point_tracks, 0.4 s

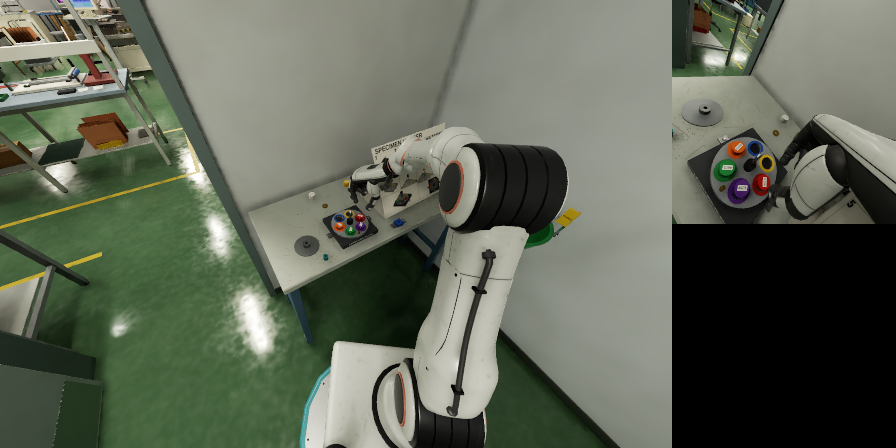R 103 -84 881, -1 65 76, -77 -49 42, 21, tips 21 37 176, 22 97 178, 9 61 105, -14 57 93, -31 55 84. Base. Head 6 48. Camera 722, 0 -66 -75
0: (364.4, 177.0, 0.790)
1: (365.5, 204.1, 0.872)
2: (357.0, 199.4, 0.889)
3: (0.021, 0.037, 0.176)
4: (0.022, 0.097, 0.178)
5: (0.009, 0.061, 0.105)
6: (-0.014, 0.057, 0.093)
7: (-0.031, 0.055, 0.084)
base: (0.000, 0.000, 0.000)
head: (0.099, 0.846)

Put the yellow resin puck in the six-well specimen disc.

0: (364.9, 174.0, 0.781)
1: (366.0, 201.7, 0.862)
2: (357.3, 197.1, 0.880)
3: (0.022, 0.036, 0.176)
4: (0.022, 0.096, 0.178)
5: (0.009, 0.062, 0.105)
6: (-0.015, 0.058, 0.093)
7: (-0.031, 0.056, 0.084)
